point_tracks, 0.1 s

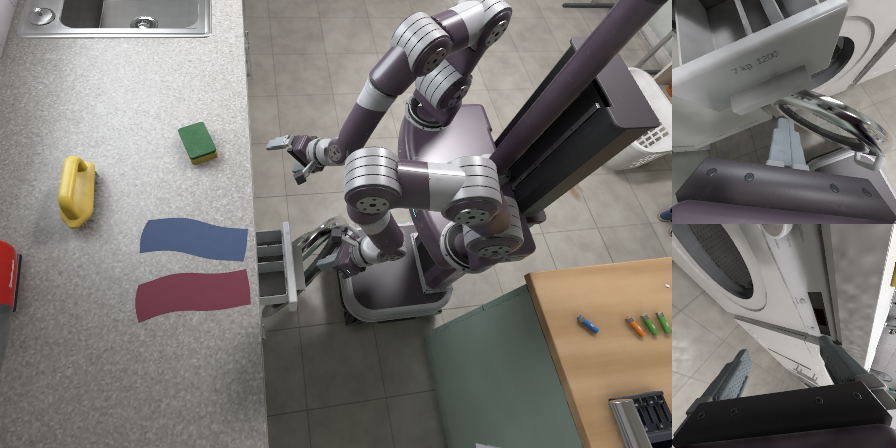R -140 -184 1042, -72 -5 69, -59 -48 -65, 94. L -32 108 999, -70 29 65, 32 -69 65, 0. Camera 1717, 11 -42 -90
0: (313.6, 152.4, 0.959)
1: (297.4, 167.9, 1.079)
2: (269.2, 143.0, 1.005)
10: (356.5, 253.4, 0.921)
11: (324.0, 261.2, 1.006)
12: (321.4, 267.0, 0.993)

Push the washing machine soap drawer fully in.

0: (314.0, 152.8, 0.960)
1: (297.3, 168.2, 1.080)
2: (269.3, 143.4, 1.005)
10: (355.8, 253.3, 0.921)
11: (323.3, 261.2, 1.005)
12: (320.7, 267.0, 0.992)
